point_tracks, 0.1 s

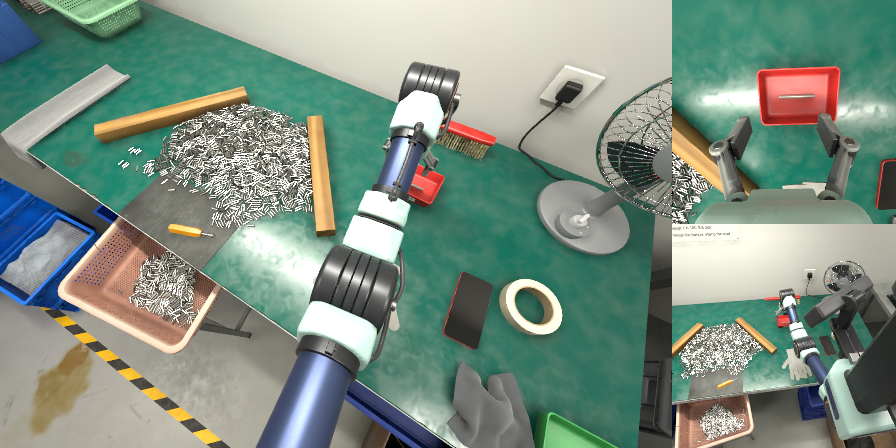R 168 -144 612, 14 22 97, 86 47 -23, 82. Base. Camera 591, 0 -44 -90
0: (414.5, 133.6, 0.496)
1: (386.9, 153.0, 0.623)
2: (426.8, 170.9, 0.600)
base: (0.000, 0.000, 0.000)

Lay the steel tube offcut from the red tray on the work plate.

0: (413.4, 134.3, 0.496)
1: (386.0, 153.6, 0.624)
2: (425.7, 171.5, 0.600)
base: (0.015, -0.016, 0.002)
